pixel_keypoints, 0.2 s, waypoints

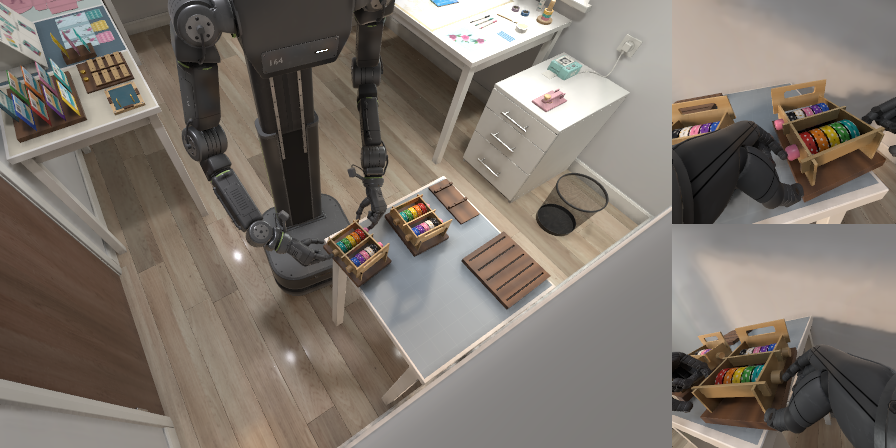R -32 72 1074, 72 -10 69, 53 71 -46, 25, tips 12 15 104, 11 69 106, 6 36 62, -8 34 56, -18 33 50. L 87 -5 1121, -44 73 52, -63 -66 41, 22, tips 12 -16 104, 12 -63 105, 5 -37 62, -8 -34 56, -18 -33 50. Base. Camera 986, 1 -54 -84

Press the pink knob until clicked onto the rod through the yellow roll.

R458545500486527499492541503t500500500i504490500m500500499r500500499l500501500 L546453500523492498530502501t500500500i503512499m500501500r500500500l500500500 B500500500
